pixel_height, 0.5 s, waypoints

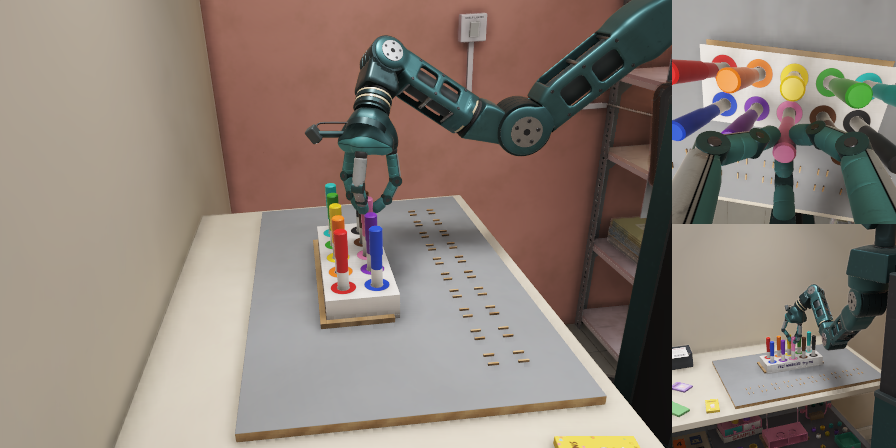R 30 344 835, -8 99 -10, 32 12 94, 13, tips 0 -13 150, 12 7 151, -15 9 151. Camera 498, -2 41 91, 100 6 0

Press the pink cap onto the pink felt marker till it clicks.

R365208146500500500504t500498500i502502500m498502500
